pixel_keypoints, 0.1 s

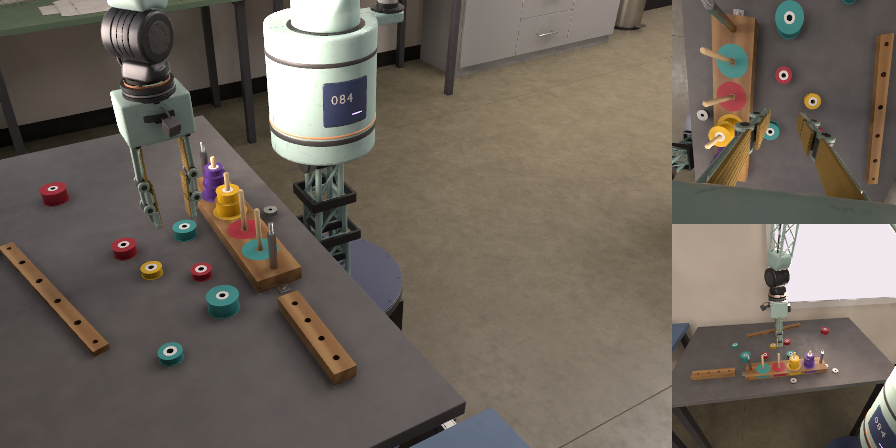R -311 -28 1246, 2 82 57, -88 29 -38, 54. Base. Camera 1574, -1 -83 -56

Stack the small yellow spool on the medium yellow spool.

R310429489340503488301520487 B500500500
